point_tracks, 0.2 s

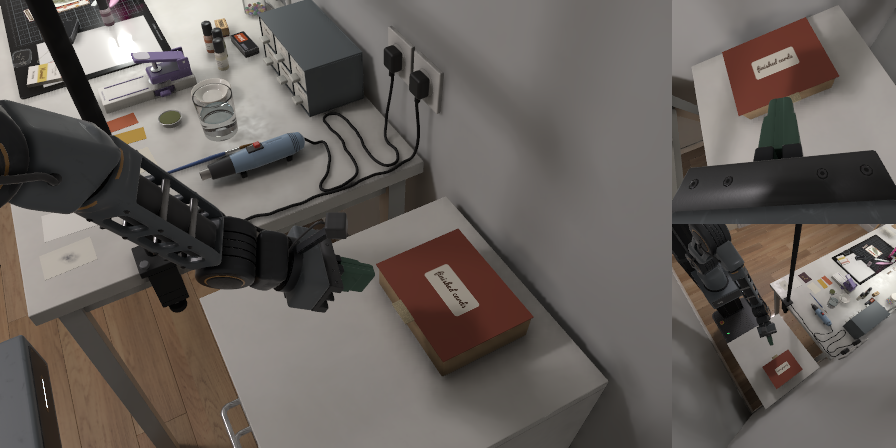R 32 71 796, 86 19 47, 20 72 -66, 0. Camera 1543, -6 -66 -75
0: (277.5, 262.0, 0.739)
1: (357.0, 270.6, 0.802)
2: (360.5, 282.3, 0.789)

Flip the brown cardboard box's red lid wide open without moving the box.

0: (282.8, 264.0, 0.740)
1: (361.1, 272.1, 0.805)
2: (364.7, 283.9, 0.792)
